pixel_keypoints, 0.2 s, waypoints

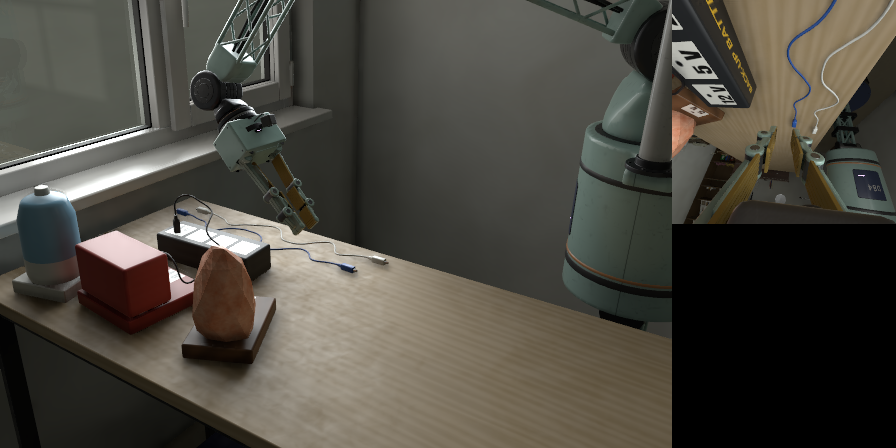R -73 -10 1382, 55 82 -16, 65 -30 70, 30. Base. Camera 643, 1 -92 -40

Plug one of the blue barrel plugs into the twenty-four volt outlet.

R436437504463507505477496507 B500500500
